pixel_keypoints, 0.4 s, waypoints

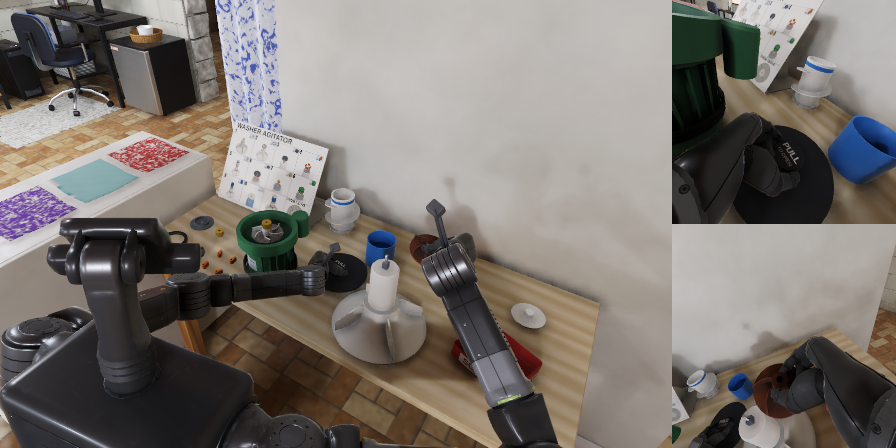R 210 47 900, -33 5 94, 91 -23 33, 11, tips 15 28 124, 16 64 125, 7 45 63, -10 43 56, -22 42 51. L 8 131 1308, 62 26 74, 55 52 -65, 28, tips 15 -17 124, 13 -77 125, 6 -43 70, -10 -40 62, -21 -39 56. Base. Camera 928, 2 -80 -61

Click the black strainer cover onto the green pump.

R632530500593533502601530498t505524492i503477491m500500500r500500501l500500500 L476525469505543475499534468t505457485i508542484m500500495r500499495l500499497 B500500500
